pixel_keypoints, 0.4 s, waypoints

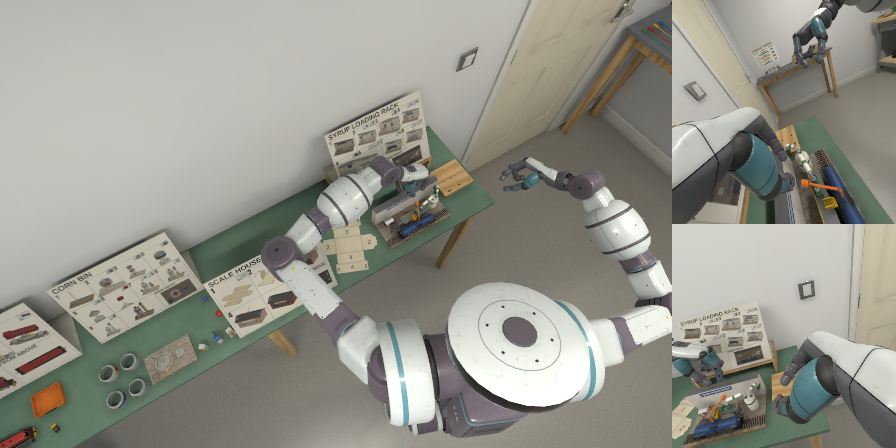R 616 -150 1445, -68 38 63, -13 -90 41, 9, tips 22 37 153, 23 79 155, 9 54 92. L 314 -130 1536, 22 46 86, -80 59 -10, 11, tips 21 -36 153, 23 -80 155, 9 -54 93. Base. Camera 2392, -4 -43 -90

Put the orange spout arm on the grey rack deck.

R701413500669444499667430502t500500500i500501500m500500500 L583402446578438449589425451t501517500i498483500m500500500 B500500500
